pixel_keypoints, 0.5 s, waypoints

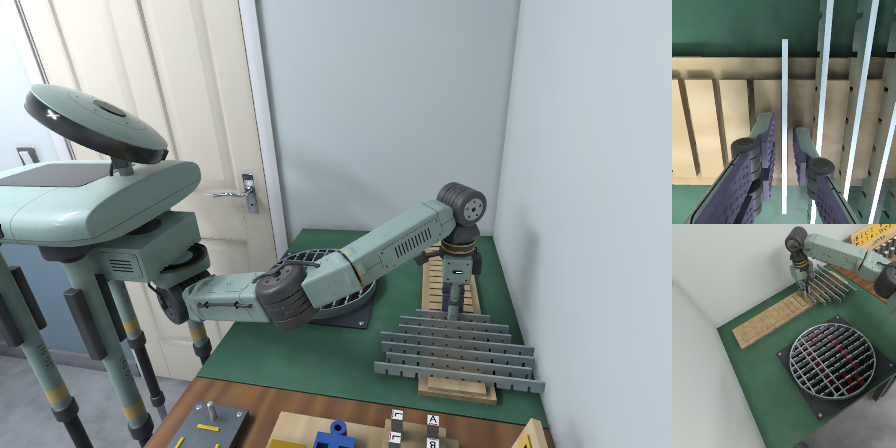R 251 184 815, 7 91 42, -22 42 -88, 15. Base. Camera 1444, -7 -91 -41

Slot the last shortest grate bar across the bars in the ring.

R617554500614621492615629508 B500500500
